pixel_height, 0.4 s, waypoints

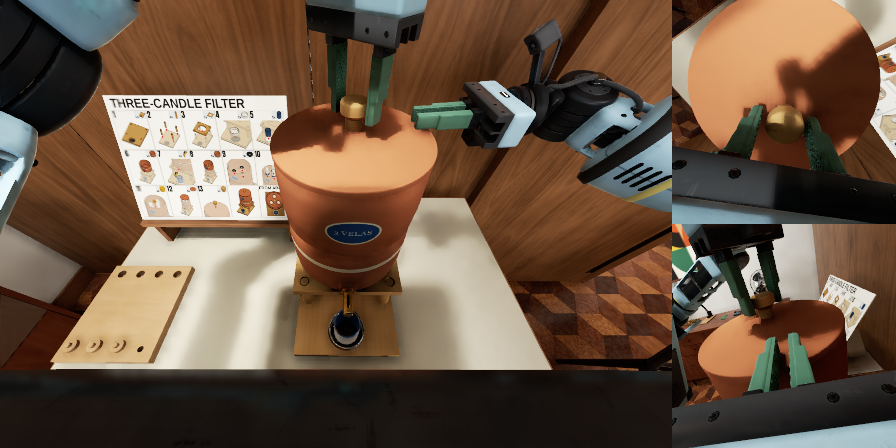R 127 157 330, -100 6 -2, -2 0 100, 12. L 25 129 300, 0 100 1, -75 -1 66, 47. Base. Head 0 51. Camera 557, 0 78 63, 100 0 0

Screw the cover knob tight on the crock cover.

R420118397500500499500 L354106428500448500498 B499500500
